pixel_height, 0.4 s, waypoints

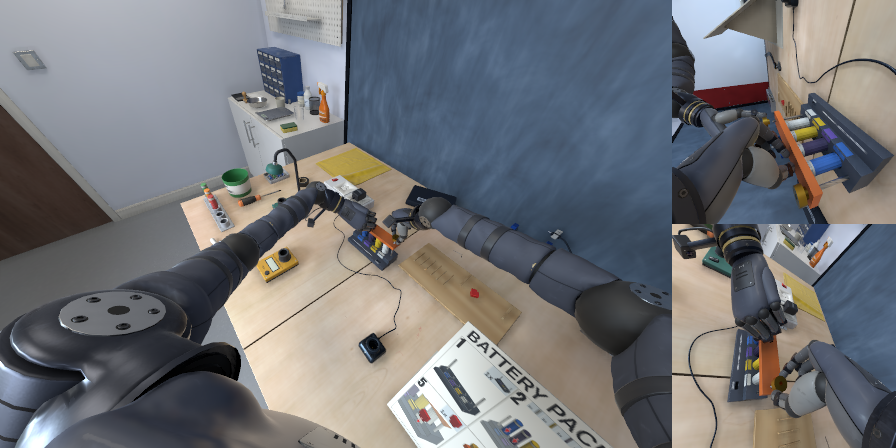R 193 551 484, 0 100 0, -19 0 98, 10, tips 15 29 124, 16 63 125, 7 45 62, -10 42 56, -22 42 51. L 121 573 563, 68 59 42, -53 1 85, 1, tips 15 -35 124, 16 -58 125, 7 -44 74, -10 -40 66, -21 -39 60. Base. Head 29 46. Camera 686, 0 71 70, 100 0 0

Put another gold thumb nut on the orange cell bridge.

R395237125500500500490t501511498i501489497m500500500r500500501l500500500 L369226099499500503499t500498499i500498499m500500500r500500500l500500500 B500500500
